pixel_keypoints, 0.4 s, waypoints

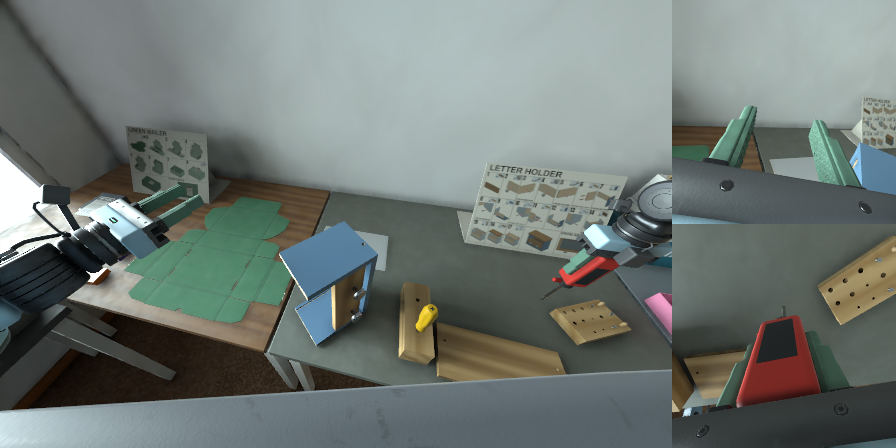R 571 107 518, -1 71 71, 98 14 -12, 42. L -285 -51 426, 53 -59 60, 85 37 -38, 52. Base. Head -3 45. Camera 1423, 0 -71 -70

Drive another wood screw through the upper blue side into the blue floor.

R852520505783567503809573505 L279517500
